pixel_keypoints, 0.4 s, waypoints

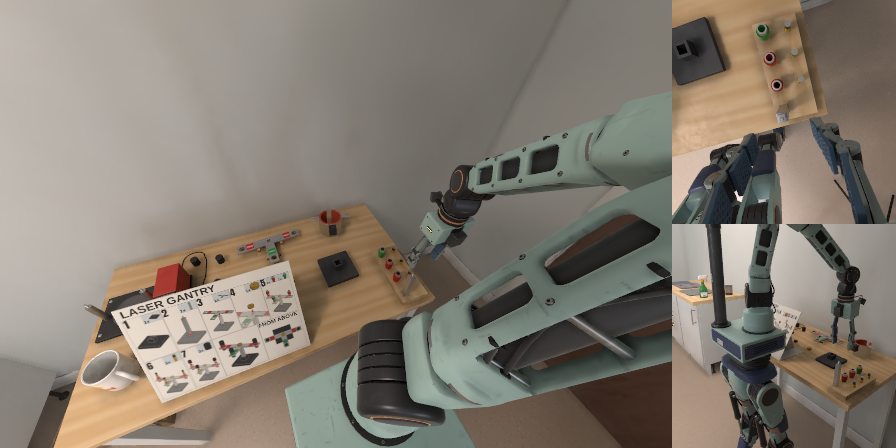R 258 98 654, -4 64 77, 94 -24 25, 68. Base. Camera 783, 0 -70 -71

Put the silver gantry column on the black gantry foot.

R594528566568566561591553559 B500500500
